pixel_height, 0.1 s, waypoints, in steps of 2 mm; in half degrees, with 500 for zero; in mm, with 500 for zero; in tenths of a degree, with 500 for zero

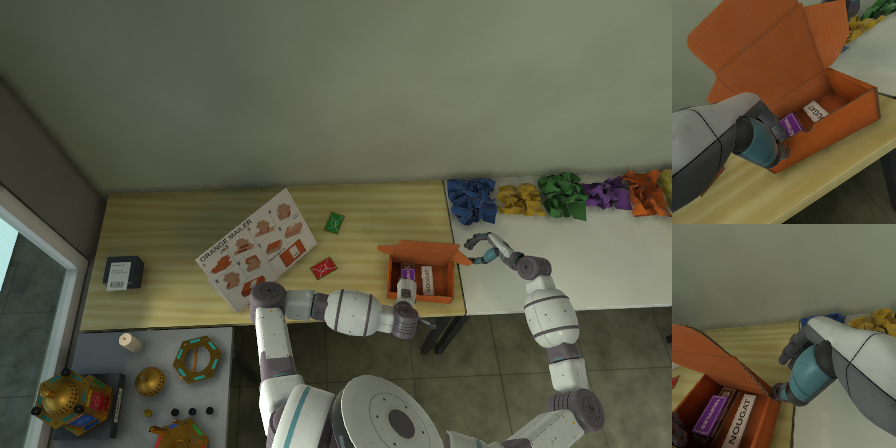R 474 1617 748, -68 73 5, 8 1 100, 36, tips 20 29 153, 30 86 155, 6 86 154. L 235 1710 615, 1 98 22, -9 22 -97, 0, tips 21 -55 152, 29 -72 154, 6 -73 153. Base. Camera 2578, -1 88 47, 100 1 0

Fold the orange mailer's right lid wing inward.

R467253481500500502514t502490500i500504500m500503500 L404295431500501501500t503476489i500518493m500507497 B500500500
